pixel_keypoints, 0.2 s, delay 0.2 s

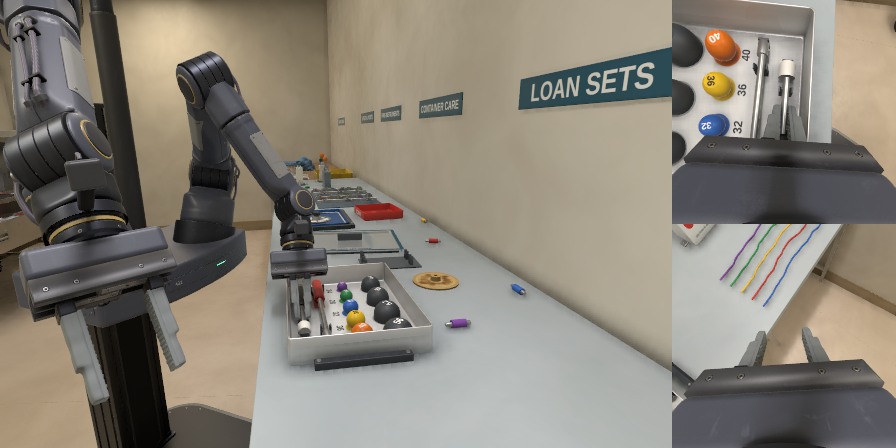R -169 124 332, 46 86 -24, -71 19 -68, 51. L -65 170 753, 10 93 -35, -99 6 -12, 9. Base. Camera 366, -3 -97 -24

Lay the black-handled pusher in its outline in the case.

R259533499 L461542500454633500477630502 B500500500
